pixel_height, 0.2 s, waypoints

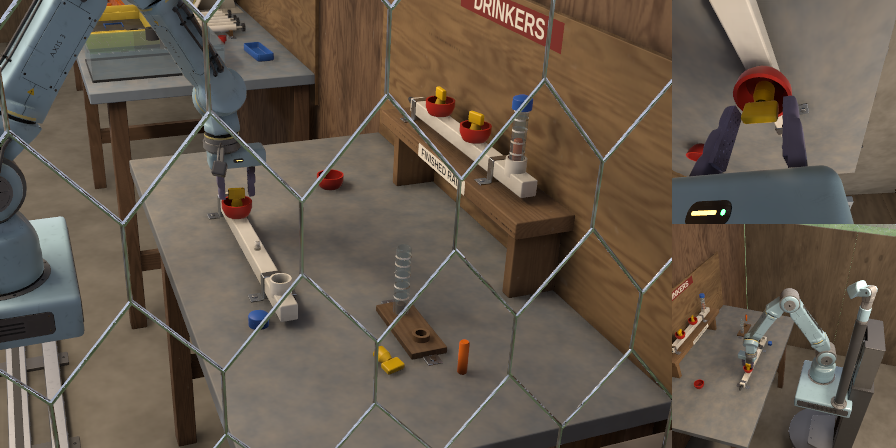R -200 696 1543, 1 100 0, -96 1 -27, 44. Base. Camera 787, 1 44 90, 100 -1 0

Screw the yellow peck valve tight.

R226193091500448500500 B500500500
